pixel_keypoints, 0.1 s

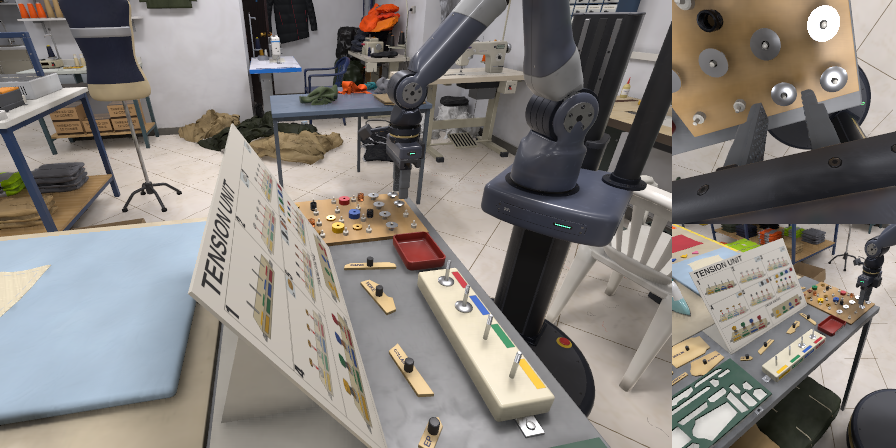R 151 -80 868, 3 87 49, -15 -48 86, 34. Base. Camera 419, -2 -87 -50

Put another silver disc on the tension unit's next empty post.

R566375501 B500500500
